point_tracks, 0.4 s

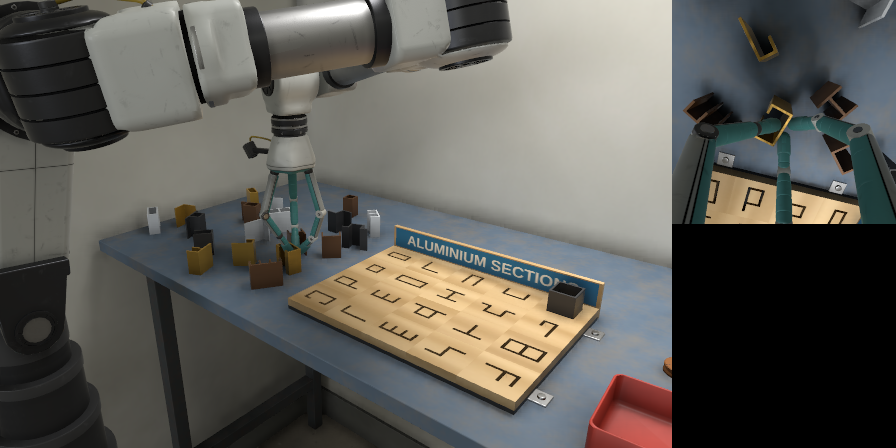R -72 41 965, 2 94 35, 83 -21 52, 9, tips 0 -11 199, 10 6 199, -8 5 199. Base. Camera 1217, -2 -94 -35
0: (291.2, 181.1, 0.924)
1: (287.4, 247.8, 0.958)
2: (301.3, 244.1, 0.973)
3: (0.000, -0.011, 0.199)
4: (0.010, 0.006, 0.199)
5: (-0.008, 0.005, 0.199)
base: (0.000, 0.000, 0.000)

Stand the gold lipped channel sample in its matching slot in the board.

0: (291.2, 181.1, 0.924)
1: (288.6, 247.5, 0.959)
2: (300.2, 244.4, 0.972)
3: (0.000, -0.010, 0.200)
4: (0.005, 0.003, 0.200)
5: (-0.008, 0.005, 0.200)
